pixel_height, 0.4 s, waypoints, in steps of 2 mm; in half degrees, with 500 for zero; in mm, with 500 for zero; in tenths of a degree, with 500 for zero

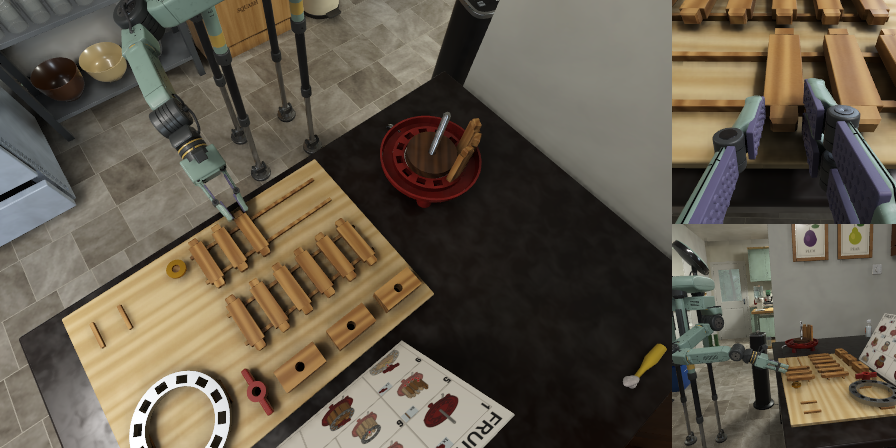R -230 750 372, 56 41 -72, -79 0 -61, 27. Base. Camera 1551, 0 91 41, 100 0 0

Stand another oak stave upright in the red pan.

R234208400500500500473 B500500500
